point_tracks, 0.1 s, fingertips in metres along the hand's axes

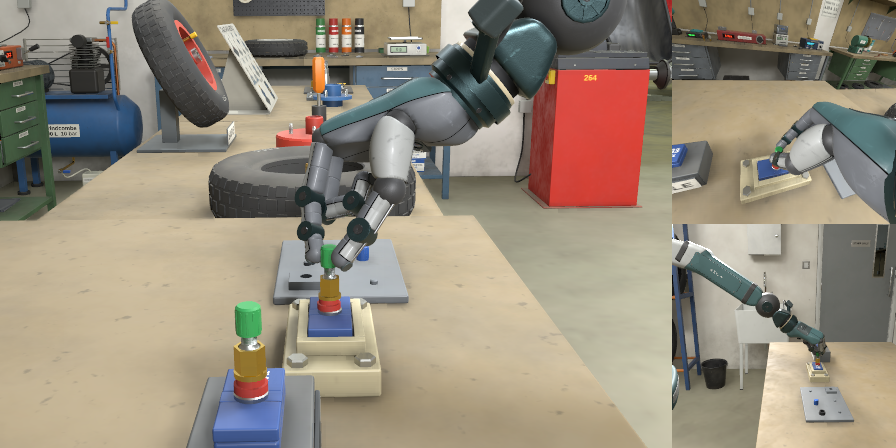R -3 17 536, -30 93 -21, -82 -14 55, 0, tips 16 36 124, 16 58 125, 7 44 64. Camera 240, -1 -96 -26
0: (380.0, 92.2, 0.561)
1: (342.6, 249.3, 0.530)
2: (318.9, 244.8, 0.541)
3 thumb: (0.016, 0.036, 0.124)
4 index: (0.016, 0.058, 0.125)
5 middle: (0.007, 0.044, 0.064)

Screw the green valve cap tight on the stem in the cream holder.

0: (377.4, 90.5, 0.559)
1: (343.2, 249.7, 0.531)
2: (319.1, 245.1, 0.541)
3 thumb: (0.015, 0.036, 0.124)
4 index: (0.016, 0.057, 0.125)
